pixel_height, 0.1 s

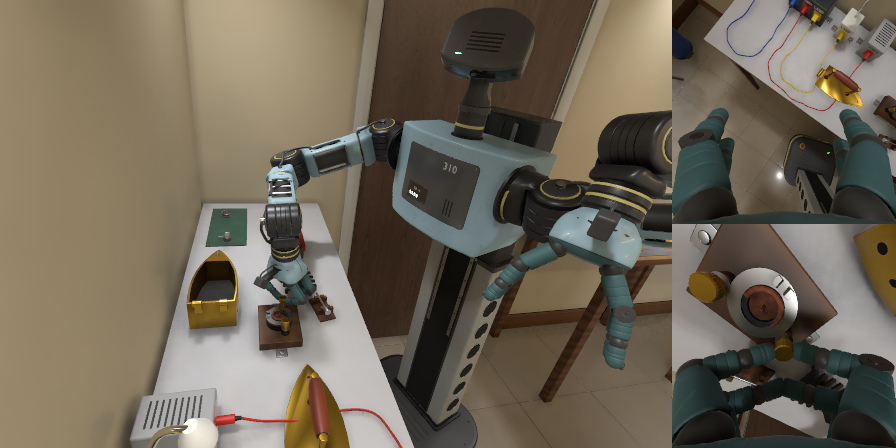R -58 543 646, 7 99 11, -85 0 53, 11, tips 19 -13 108, 19 13 108, -19 4 103, -19 -5 104. L 279 266 316, -32 90 -30, -74 -4 68, 112, tips 19 66 131, 19 -66 131, -19 -66 131, -19 66 131. Base. Camera 583, 4 46 89, 100 -10 0

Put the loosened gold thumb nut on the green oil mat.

R282297041500426500489t500514490i500480482m500490491r500511490 L549318317 B500500500
